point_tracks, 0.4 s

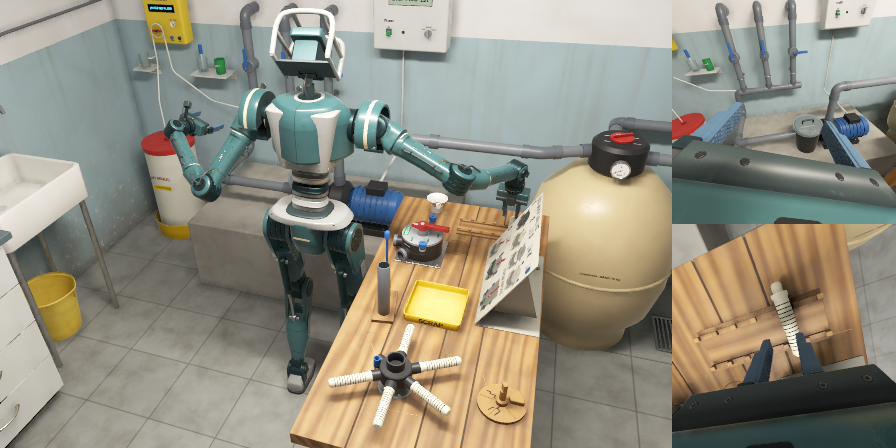R 649 -38 2145, 10 72 69, 90 22 -37, 33. L -511 -421 2332, 46 -33 82, 83 48 -27, 110. Base. Camera 2058, -4 -83 -55
0: (513.0, 188.2, 2.063)
1: (502.4, 211.2, 2.155)
2: (516.8, 214.3, 2.135)
10: (188.6, 124.4, 2.233)
11: (221.0, 125.7, 2.314)
12: (196.1, 111.9, 2.350)
base: (0.000, 0.000, 0.000)

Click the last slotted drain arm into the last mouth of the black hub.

0: (515.2, 193.2, 2.083)
1: (504.2, 216.1, 2.174)
2: (518.8, 218.3, 2.158)
10: (188.6, 124.5, 2.233)
11: (221.0, 125.8, 2.314)
12: (196.1, 112.0, 2.350)
base: (0.000, 0.000, -0.001)
